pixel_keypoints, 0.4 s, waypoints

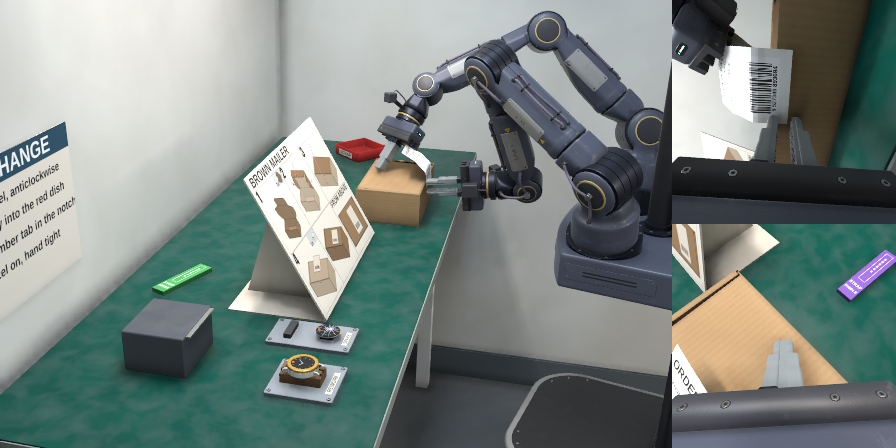R 111 -144 2079, -52 85 -8, -62 -31 72, 0. L 228 -89 2019, -96 1 27, 11 93 35, 13. Base. Camera 766, 0 -92 -39

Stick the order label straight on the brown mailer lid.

R569351500547415499540410501 L643441500593455501592431500 B500500500
